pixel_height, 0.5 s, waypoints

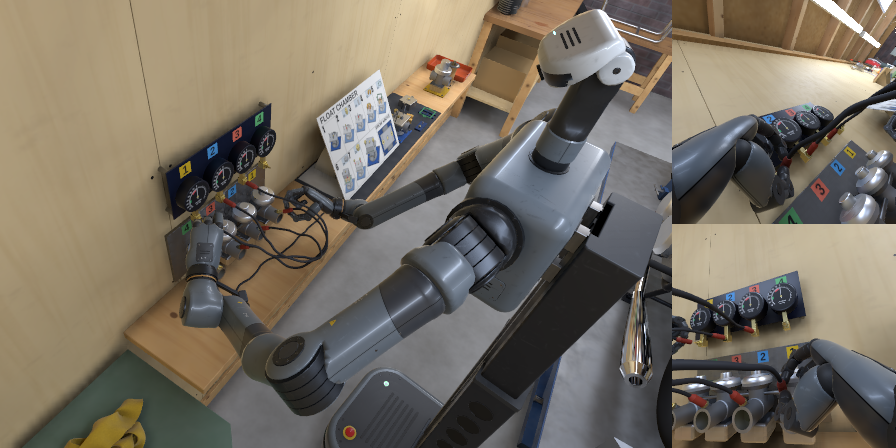R -18 923 921, -85 36 -39, -53 -65 55, 0, tips 17 35 108, 25 57 109, 6 45 63, -14 44 56. L -182 798 725, -20 42 88, -6 89 -44, 0, tips 17 -35 108, 25 -57 109, 6 -46 62, -14 -43 56. Base. Camera 1039, 10 72 69, 99 -14 0

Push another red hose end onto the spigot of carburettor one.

R285210116500500500500t505511494i499490494m500500500r500500499 L211224241500500500500t504489493i499510494m500501501r500500501 B500500500
